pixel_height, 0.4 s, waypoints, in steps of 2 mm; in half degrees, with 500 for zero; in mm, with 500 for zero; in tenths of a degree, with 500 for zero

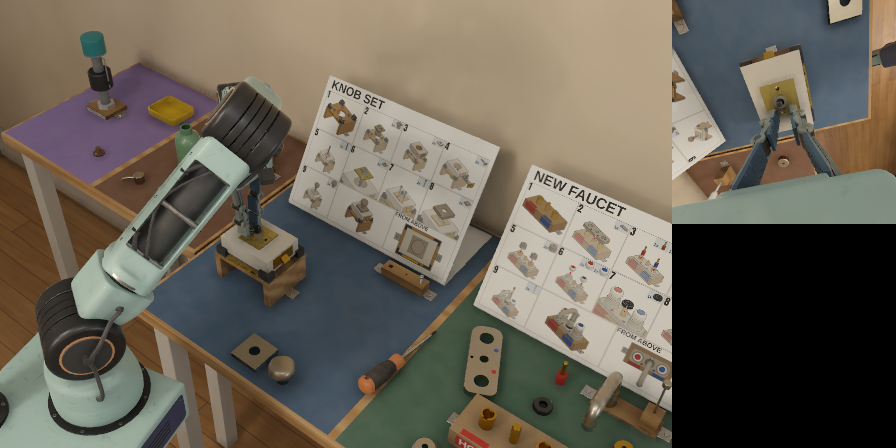R -160 1029 1165, 0 100 1, -62 1 -78, 20. Base. Camera 1963, 1 66 75, 100 -1 0

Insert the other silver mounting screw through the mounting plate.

R250211481500500500500
